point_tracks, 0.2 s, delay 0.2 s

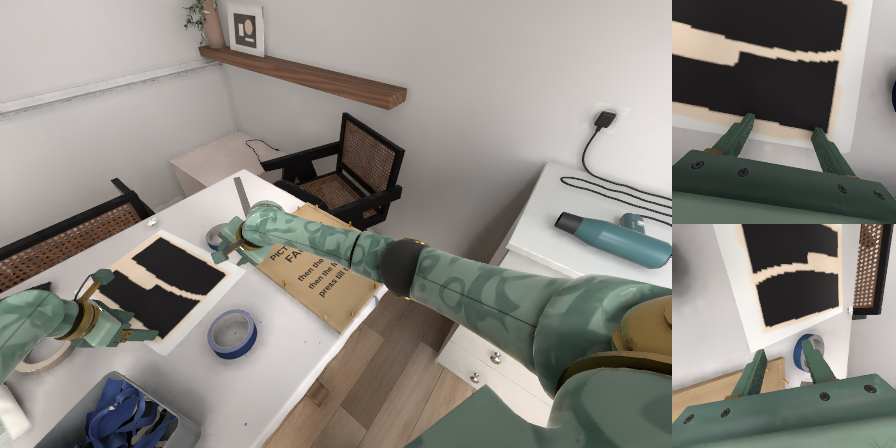R -265 76 694, -60 37 71, -70 -68 -23, 50. L -451 232 622, 20 41 89, 87 34 -35, 80. Base. Head -29 44. Camera 1364, 0 -72 -69
0: (248.7, 237.0, 0.609)
1: (241.7, 261.7, 0.702)
2: (220.3, 243.8, 0.686)
10: (84.0, 319.8, 0.515)
11: (151.4, 335.3, 0.605)
12: (124.5, 314.6, 0.640)
base: (0.000, 0.000, 0.000)
head: (-0.498, 0.764)

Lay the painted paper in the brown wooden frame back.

0: (248.7, 236.7, 0.609)
1: (241.7, 261.4, 0.703)
2: (220.3, 243.5, 0.687)
10: (105.9, 325.1, 0.510)
11: (170.8, 337.2, 0.604)
12: (138.9, 319.7, 0.632)
